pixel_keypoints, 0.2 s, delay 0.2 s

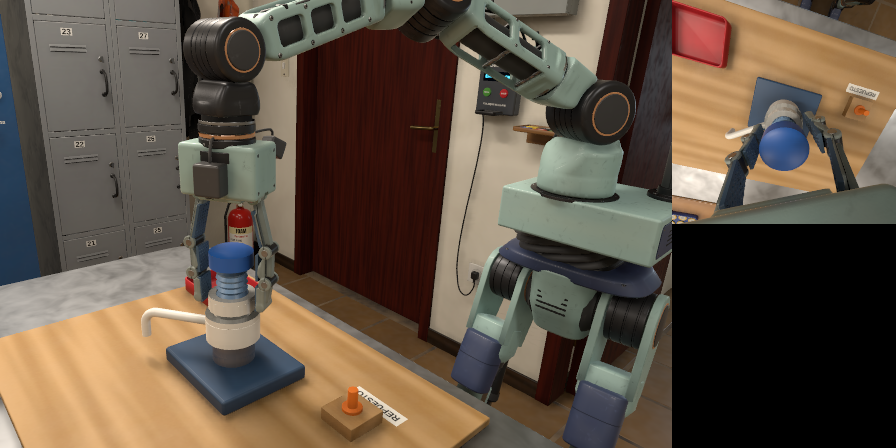R -128 80 637, -3 95 31, 95 12 -27, 70. Camera 408, 4 -95 -31

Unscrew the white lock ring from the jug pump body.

R393455500392573543402618454
